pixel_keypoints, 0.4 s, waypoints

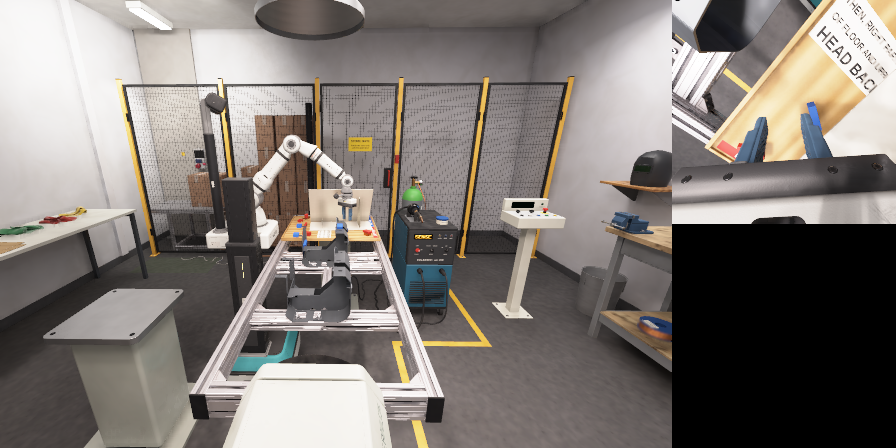R 67 -38 1698, 1 96 28, -71 -19 67, 37. Base. Camera 638, 0 -96 -30

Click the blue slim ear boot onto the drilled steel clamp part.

R509469548513498550505496544 B500500500
